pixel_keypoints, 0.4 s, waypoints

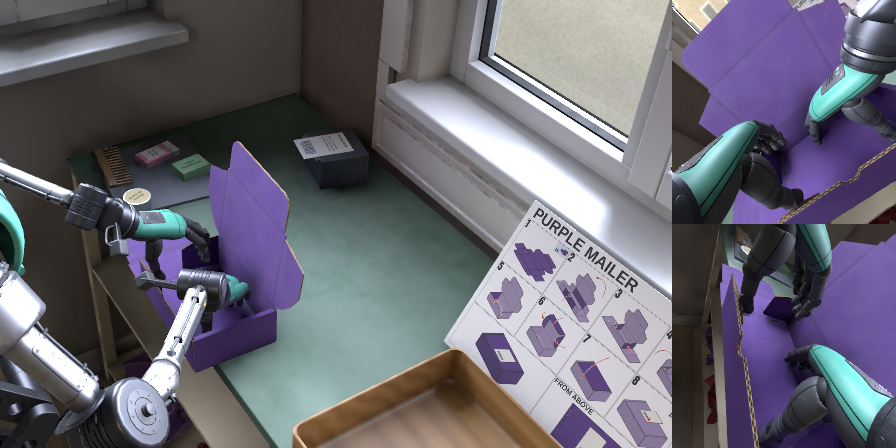R -213 176 1574, -4 76 65, 16 -64 75, 96, tips 15 -14 122, 21 106 124, 5 104 125, -13 107 122, -28 104 102. L -278 74 1599, 17 71 69, -88 42 -22, 69, tips 15 -5 125, 21 -89 125, 4 -89 125, -12 -90 121, -27 -92 108. Base. Camera 1141, 5 -78 -62

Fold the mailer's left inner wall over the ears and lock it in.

R378581506372689503389621504t500504501i500499500m499507501r500499500l500501501 L305449494310537498356499494t501502500i500500500m500500500r500500500l500499500 B500500500
